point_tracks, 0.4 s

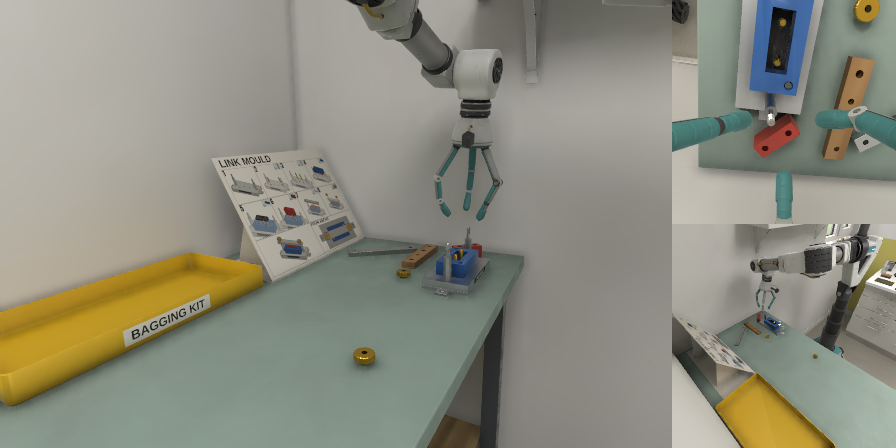R 285 -30 897, 1 93 36, -59 -28 75, 62, tips 0 -38 199, 32 19 199, -32 19 199. Base. Camera 309, -4 -97 -22
0: (469.3, 156.0, 0.853)
1: (479.5, 214.5, 0.866)
2: (448.7, 205.0, 0.927)
3: (0.000, -0.038, 0.199)
4: (0.032, 0.019, 0.199)
5: (-0.032, 0.019, 0.199)
base: (0.000, 0.000, 0.000)

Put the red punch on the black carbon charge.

0: (479.1, 178.1, 0.890)
1: (477.7, 234.0, 0.916)
2: (459.7, 216.6, 0.985)
3: (0.000, -0.037, 0.200)
5: (-0.032, 0.019, 0.200)
